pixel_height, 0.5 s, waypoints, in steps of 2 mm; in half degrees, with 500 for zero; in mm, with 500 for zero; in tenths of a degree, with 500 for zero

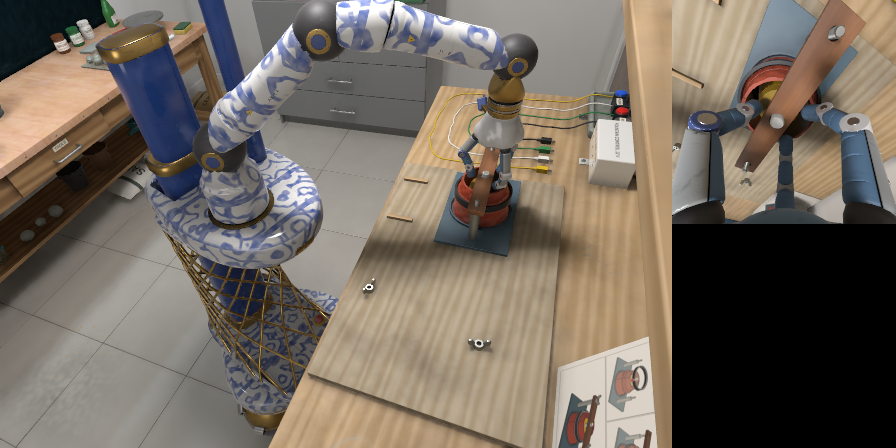R 253 600 720, -3 100 1, 92 3 -38, 48, tips 0 -36 147, 25 17 145, -24 17 145. Base. Camera 1572, -8 70 71, 99 12 0

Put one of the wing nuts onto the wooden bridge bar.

R490166495500500500521t500493499i512504501m488504501
